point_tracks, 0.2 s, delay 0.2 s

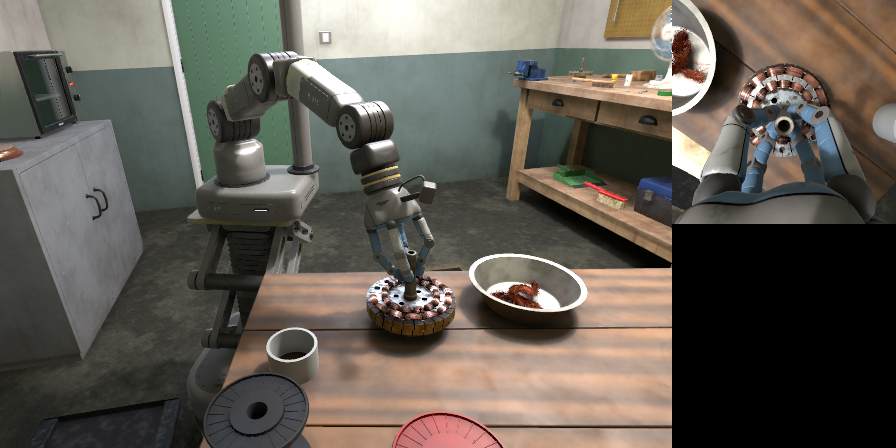R 109 71 613, 29 96 3, -93 27 24, 10, tips 0 -14 123, 14 0 123, 0 10 123, -10 0 123. Camera 406, -4 -91 -41
0: (384.4, 193.7, 0.610)
1: (417.0, 267.6, 0.610)
2: (397.4, 272.6, 0.617)
3: (0.000, -0.014, 0.123)
4: (0.014, 0.000, 0.123)
5: (0.000, 0.010, 0.123)
6: (-0.010, 0.000, 0.123)

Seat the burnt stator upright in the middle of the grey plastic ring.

0: (384.7, 192.1, 0.609)
1: (414.2, 267.0, 0.610)
2: (401.2, 270.3, 0.615)
3: (0.000, 0.005, 0.112)
4: (-0.014, -0.001, 0.105)
5: (0.001, -0.014, 0.106)
6: (0.013, -0.001, 0.106)
